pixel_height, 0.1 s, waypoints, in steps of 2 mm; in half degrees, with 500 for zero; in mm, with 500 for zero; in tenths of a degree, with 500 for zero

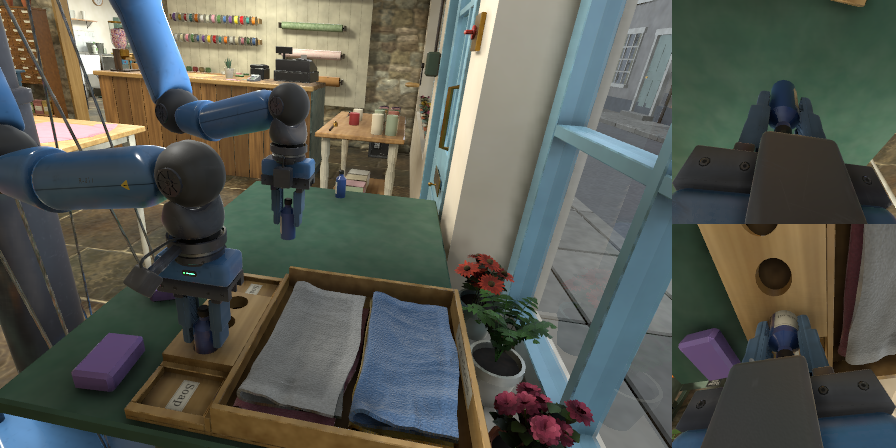R -156 358 423, 0 100 0, 98 0 -17, 31. L -80 314 730, 0 100 0, -98 0 18, 32. Base. Camera 1189, 2 40 91, 100 -6 0

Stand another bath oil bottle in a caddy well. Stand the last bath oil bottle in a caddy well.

R205331415500500499521 L287217437500499498496 B500500500
